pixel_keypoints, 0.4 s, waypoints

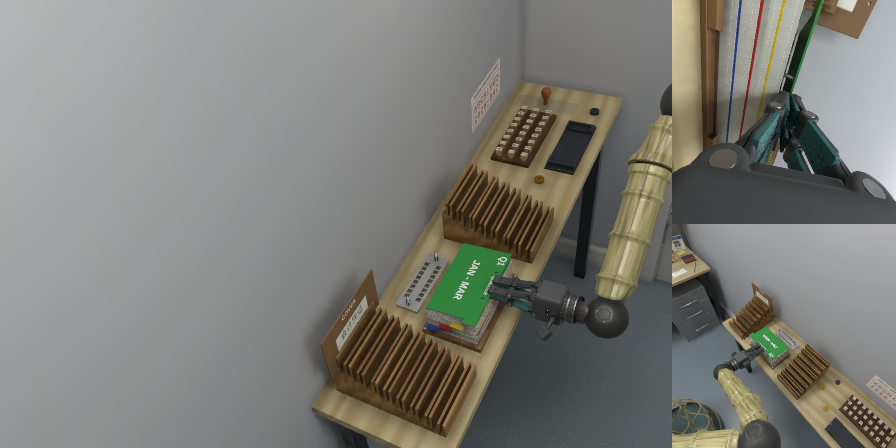R 360 142 1531, -84 -21 50, -22 -71 -67, 2. Base. Camera 1317, -17 -70 -70

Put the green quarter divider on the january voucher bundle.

R728619487673607489671591482 B500500500
